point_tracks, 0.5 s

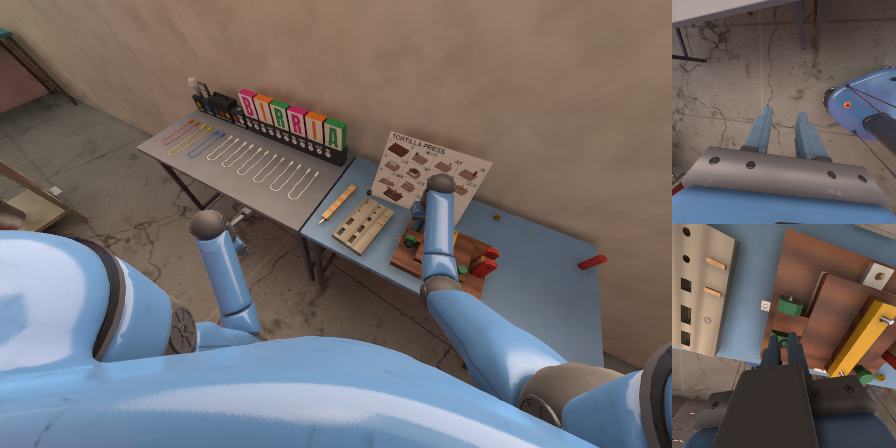R 313 8 857, 0 54 84, 100 6 -4, 14. L -322 77 748, -8 33 94, 69 70 -19, 34. Base. Camera 870, 0 -54 -84
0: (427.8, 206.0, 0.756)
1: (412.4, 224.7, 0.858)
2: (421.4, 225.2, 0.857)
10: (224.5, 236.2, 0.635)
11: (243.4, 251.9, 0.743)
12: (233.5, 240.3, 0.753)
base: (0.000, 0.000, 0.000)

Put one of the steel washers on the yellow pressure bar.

0: (464.6, 203.2, 0.744)
1: (446.7, 222.8, 0.845)
2: (452.1, 222.9, 0.844)
10: (224.6, 236.1, 0.635)
11: (243.5, 251.9, 0.743)
12: (233.6, 240.2, 0.753)
